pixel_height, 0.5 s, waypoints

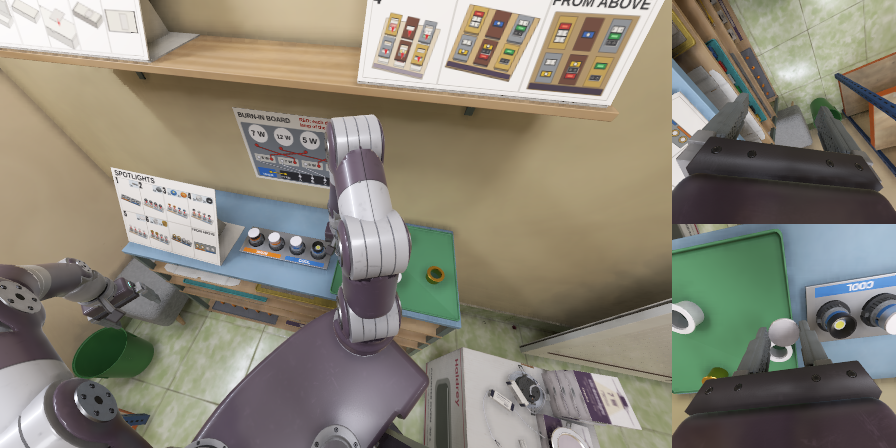R 18 710 426, 2 100 0, -98 2 19, 42. L -569 687 211, 0 100 0, -74 0 -67, 94. Base. Head -42 53. Camera 816, 0 80 60, 100 0 0

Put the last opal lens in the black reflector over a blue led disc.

R318239105500500501495 L136309129500500500500 B500500500 E501500
